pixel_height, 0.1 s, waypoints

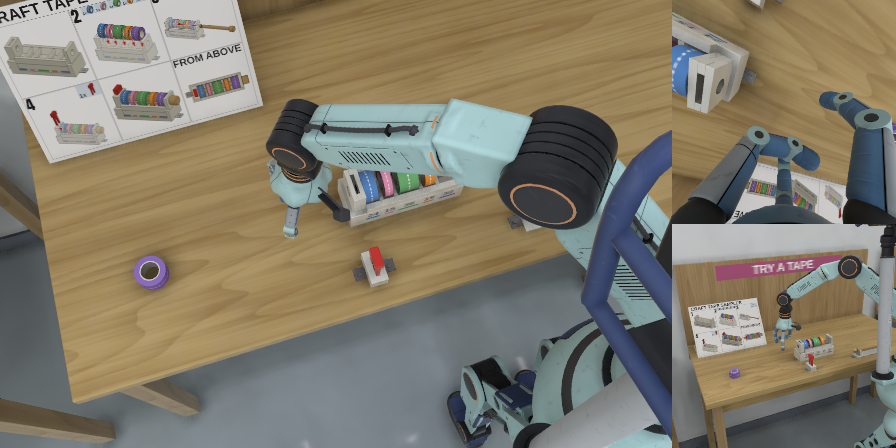R -51 1072 429, -3 100 2, -97 -2 -25, 73, tips 0 28 103, 46 26 147, -46 27 147. Base. Camera 1189, 1 94 34, 100 -1 0

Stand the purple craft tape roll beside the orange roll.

R265217101493503527501t500500499i500500500m500500500 B500499500
